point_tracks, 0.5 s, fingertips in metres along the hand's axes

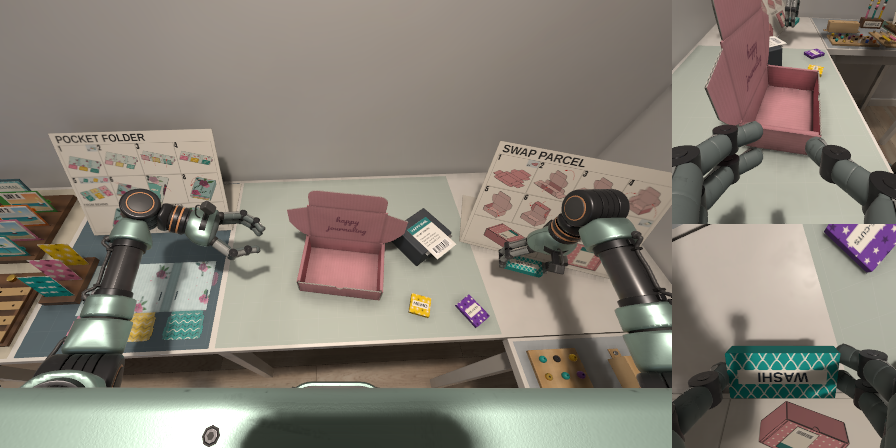R 475 102 715, 0 56 83, -97 -21 15, 80, tips 0 -50 146, 12 48 146, -12 47 147. L -191 35 670, 88 27 39, -1 83 -56, 34, tips 0 26 145, 12 -25 147, -12 -25 147. Base. Head 0 56. Camera 1545, 0 -56 -83
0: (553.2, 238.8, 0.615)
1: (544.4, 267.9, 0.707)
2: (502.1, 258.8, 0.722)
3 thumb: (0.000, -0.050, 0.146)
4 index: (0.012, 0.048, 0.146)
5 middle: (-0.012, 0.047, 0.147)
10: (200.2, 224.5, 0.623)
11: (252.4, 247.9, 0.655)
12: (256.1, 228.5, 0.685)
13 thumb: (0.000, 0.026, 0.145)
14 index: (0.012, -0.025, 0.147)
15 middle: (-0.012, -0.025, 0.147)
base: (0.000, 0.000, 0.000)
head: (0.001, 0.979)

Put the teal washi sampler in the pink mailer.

0: (501.1, 222.0, 0.622)
1: (495.8, 253.1, 0.715)
2: (460.8, 244.1, 0.729)
3 thumb: (0.000, -0.038, 0.145)
4 index: (0.012, 0.038, 0.146)
5 middle: (-0.012, 0.038, 0.146)
10: (200.1, 224.5, 0.623)
11: (252.2, 247.9, 0.655)
12: (256.0, 228.5, 0.685)
14 index: (0.012, -0.025, 0.146)
15 middle: (-0.012, -0.024, 0.147)
